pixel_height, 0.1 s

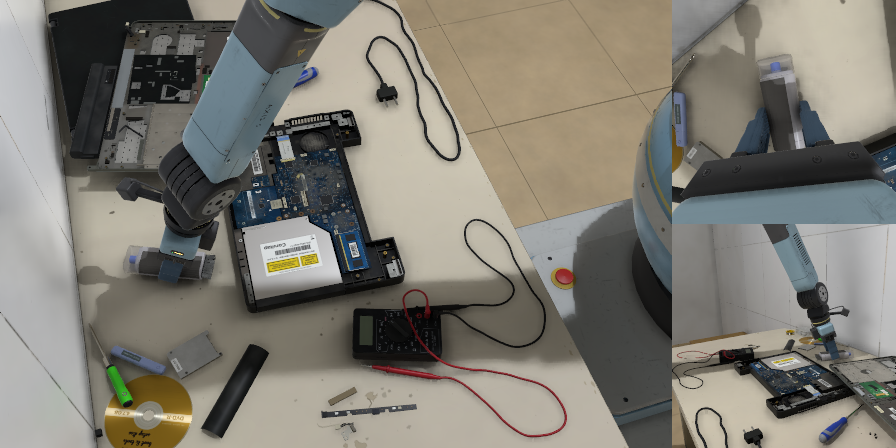R -248 971 597, -33 94 3, 10 0 99, 43. Camera 994, 0 83 56, 100 0 0

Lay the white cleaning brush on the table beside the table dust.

R172259022500500500523
